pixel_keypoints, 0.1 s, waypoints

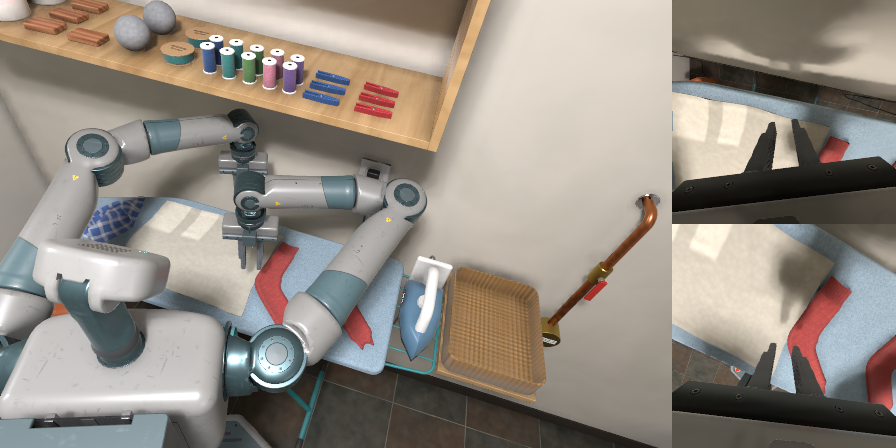R -224 104 1076, -14 68 72, 99 7 14, 28. L -271 -70 1223, -12 69 71, 99 2 14, 28. Base. Camera 1844, 11 -68 -72

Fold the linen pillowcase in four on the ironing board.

R414512500405556500423558500 L413419504423466504406465504
